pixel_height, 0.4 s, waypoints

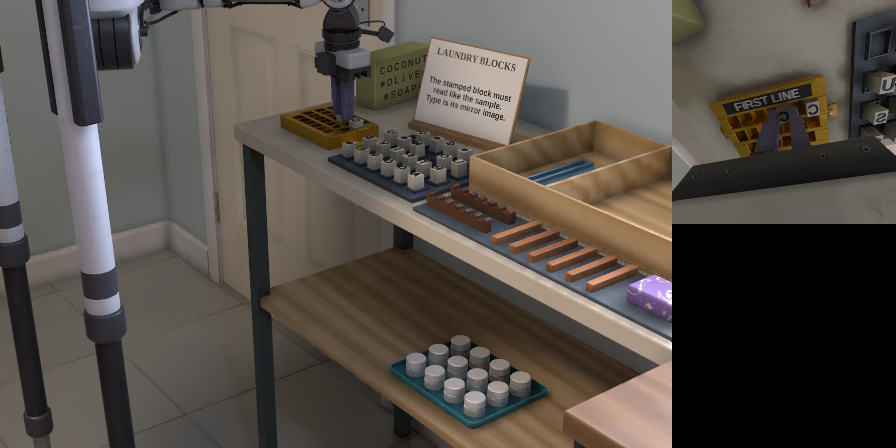R 2 649 1932, 1 100 -1, 57 -1 -82, 15. Base. Camera 690, -1 41 91, 100 2 0

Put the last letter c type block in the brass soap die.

R342111040500500500515 B500500500
